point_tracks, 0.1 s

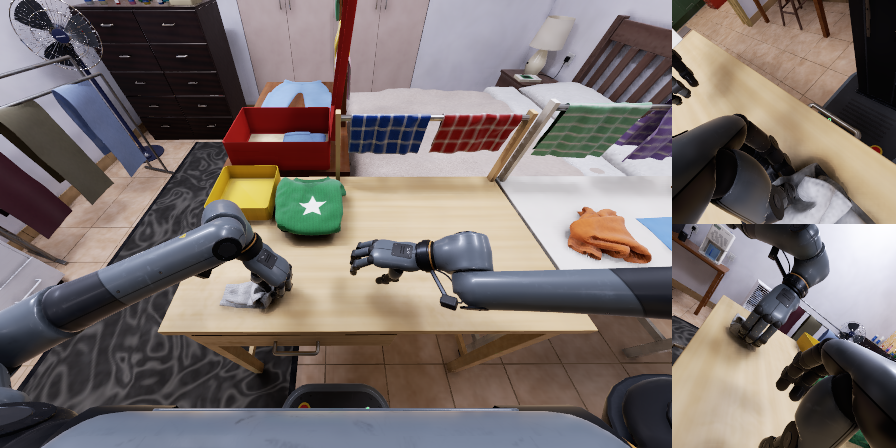R 77 120 553, -35 53 78, -89 -46 -9, 49, tips 17 14 124, 27 80 125, 6 80 125, -16 80 121. L -165 163 572, -24 62 75, -94 -34 -3, 1, tips 17 -44 120, 25 -61 124, 6 -61 124, -13 -57 121. Base. Head 0 50. Camera 1350, 0 -64 -77
0: (394.4, 251.4, 0.460)
1: (379.6, 279.2, 0.556)
2: (354.5, 266.5, 0.550)
3: (0.017, 0.014, 0.124)
4: (0.027, 0.080, 0.125)
5: (0.006, 0.080, 0.125)
6: (-0.016, 0.080, 0.121)
10: (270.3, 265.3, 0.482)
11: (264.7, 287.1, 0.572)
12: (272.6, 289.8, 0.572)
13: (0.017, -0.044, 0.120)
14: (0.025, -0.061, 0.124)
15: (0.006, -0.061, 0.124)
16: (-0.013, -0.057, 0.121)
base: (0.000, 0.000, 0.000)
head: (-0.001, 0.872)

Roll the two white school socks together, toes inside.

0: (394.6, 251.6, 0.460)
1: (379.8, 279.3, 0.556)
2: (354.6, 266.6, 0.550)
3: (0.016, 0.015, 0.124)
4: (0.026, 0.080, 0.125)
6: (-0.015, 0.080, 0.121)
10: (266.3, 264.6, 0.479)
11: (264.0, 287.1, 0.569)
12: (271.7, 289.5, 0.569)
13: (0.021, -0.066, 0.109)
14: (0.023, -0.042, 0.117)
15: (0.006, -0.051, 0.120)
16: (-0.014, -0.056, 0.121)
